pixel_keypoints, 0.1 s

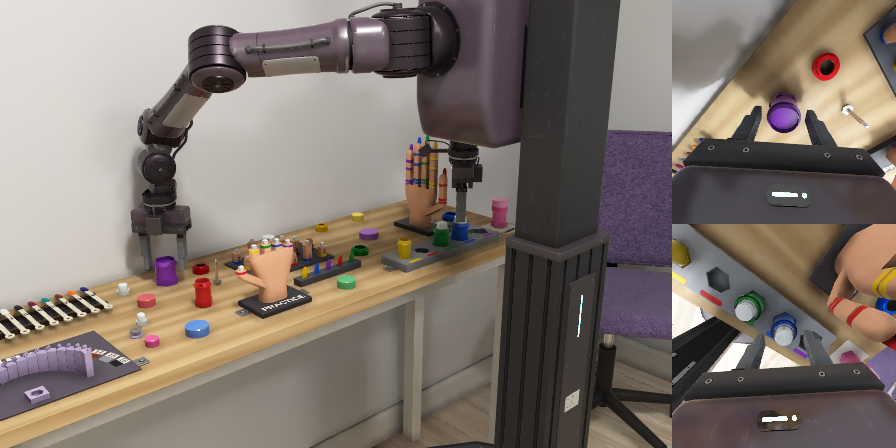R 290 -27 1736, 1 95 31, 15 -31 94, 56. L -354 81 1549, 1 95 32, 99 3 -13, 63. Base. Camera 1364, -1 -95 -31

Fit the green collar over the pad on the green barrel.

R620392494618476492618460496 L325475500349558500311556500 B500500500
